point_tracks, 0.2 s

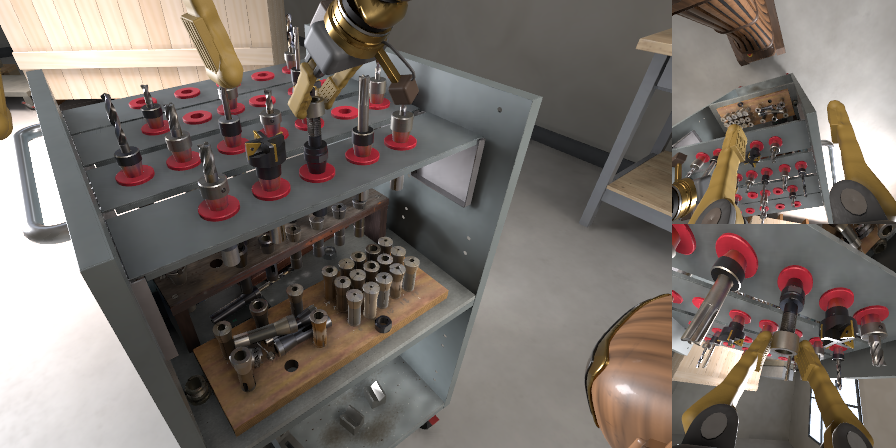R -30 -164 532, -41 34 85, -73 43 -53, 30. L -115 -74 212, 3 80 60, -82 36 -44, 100. Camera 654, -2 -79 -62
0: (352.7, 30.9, 0.430)
1: (326.1, 93.9, 0.545)
2: (297.4, 103.9, 0.519)
10: (-4.7, -265.9, 0.140)
11: (-21.6, 109.7, 0.185)
12: (224.6, 62.0, 0.238)

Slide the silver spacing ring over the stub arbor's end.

0: (358.2, 43.6, 0.432)
1: (318.7, 100.8, 0.539)
2: (307.2, 104.9, 0.529)
10: (-3.7, -266.0, 0.140)
11: (-20.7, 109.7, 0.185)
12: (225.2, 61.9, 0.238)
